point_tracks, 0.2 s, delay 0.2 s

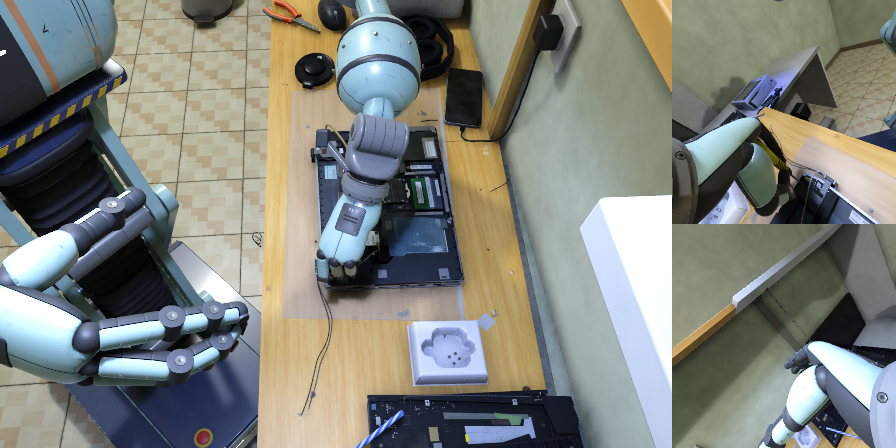R -107 23 369, 68 -37 63, 67 67 -33, 96, tips 15 -12 123, 21 106 124, 4 106 125, -13 107 122. L 2 65 842, -1 54 84, 39 -77 50, 1, tips 17 -34 106, 19 -55 107, 7 -44 64, -10 -42 57. Camera 814, 1 -55 -84
0: (-18.8, 348.2, 0.293)
1: (129.2, 201.1, 0.388)
2: (227.3, 319.8, 0.349)
3: (0.015, -0.012, 0.123)
4: (0.021, 0.106, 0.124)
5: (0.004, 0.106, 0.125)
6: (-0.013, 0.107, 0.122)
10: (336.8, 222.6, 0.742)
11: (338.6, 259.6, 0.848)
12: (333.4, 270.4, 0.837)
13: (0.017, -0.034, 0.106)
14: (0.019, -0.055, 0.107)
15: (0.007, -0.044, 0.064)
16: (-0.010, -0.042, 0.057)

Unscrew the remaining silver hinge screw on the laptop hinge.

0: (-17.8, 347.9, 0.293)
1: (129.8, 201.0, 0.388)
2: (227.9, 319.6, 0.350)
10: (339.4, 222.2, 0.745)
11: (336.3, 259.2, 0.851)
12: (339.7, 270.4, 0.840)
13: (0.018, -0.040, 0.103)
14: (0.020, -0.050, 0.105)
15: (0.007, -0.045, 0.062)
16: (-0.010, -0.042, 0.056)
